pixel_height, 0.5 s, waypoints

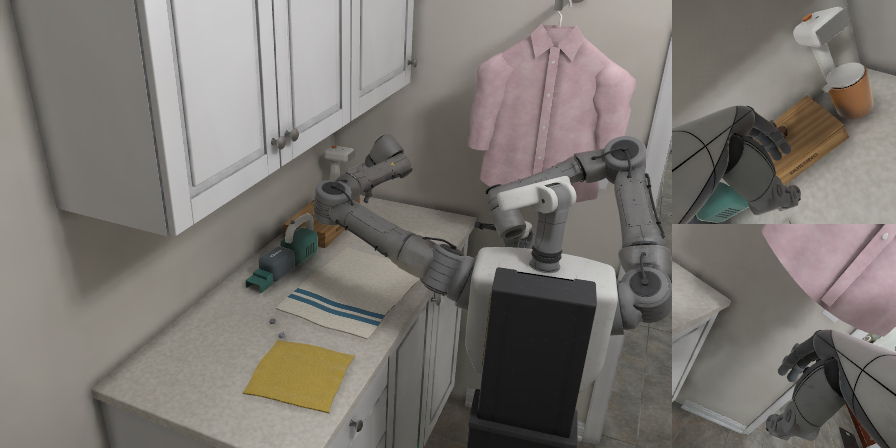R 525 940 1673, 13 97 21, 52 -25 82, 54, tips 13 16 134, 25 86 135, 6 86 135, -11 86 131. L 70 905 2003, -1 100 3, 86 3 -51, 43, tips 14 -21 134, 25 -81 135, 6 -80 135, -11 -81 132. Base. Camera 1061, 0 45 89, 100 1 0

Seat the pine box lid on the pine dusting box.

R513251121500500500499t500500500i500500500m500500500r500500500 L360196158499500499501t500500500i500500500m500500501 B500500500
